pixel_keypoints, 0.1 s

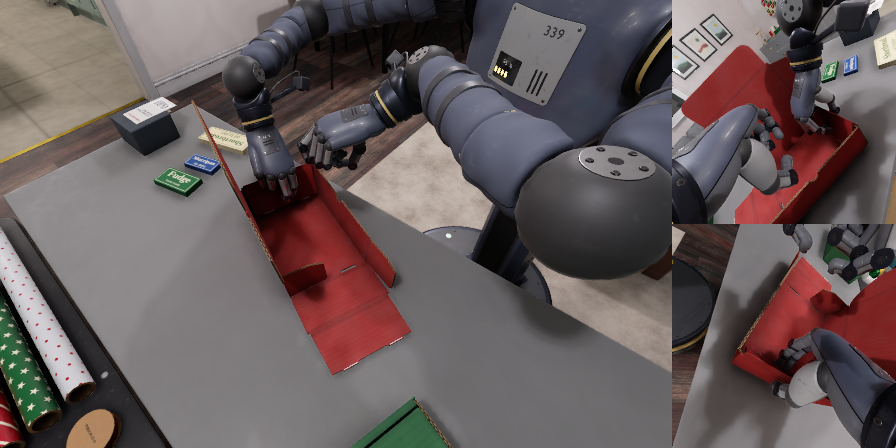R -107 -77 711, -2 54 84, 43 76 -48, 19, tips 15 29 124, 24 63 125, 7 64 125, -10 42 59, -22 41 53. L -16 -98 593, -24 67 70, 96 7 26, 14, tips 17 -26 107, 17 -68 108, 6 -43 74, -10 -40 66, -21 -39 59. Base. Camera 526, -5 -66 -75

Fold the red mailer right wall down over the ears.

R442383500446439495451450505t503523492i498488496m499489496r499500500l500501499 L509309533501404526481403515t500501500i500500500m500500499r500500500l500500500
